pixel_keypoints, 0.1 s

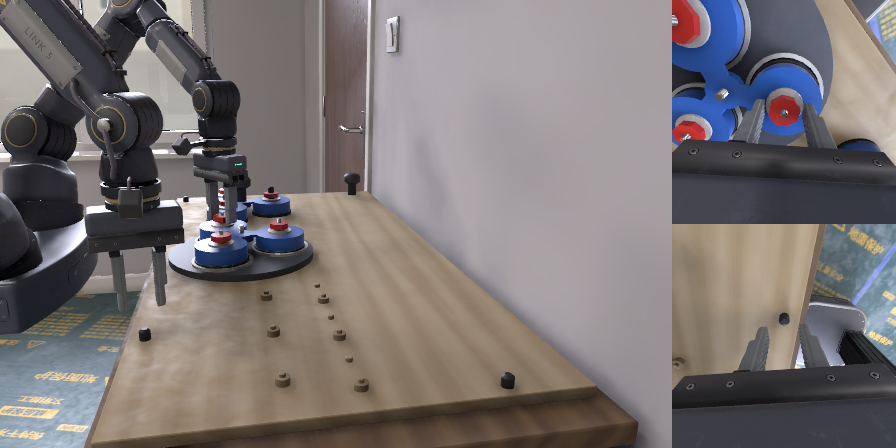R -250 95 715, -1 96 27, -92 10 -39, 35. L -224 -18 1092, -1 96 27, -75 -18 64, 44. Base. Camera 358, 0 -96 -27

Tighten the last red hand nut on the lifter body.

R298473500 L383394500371483488401486512 B500500500
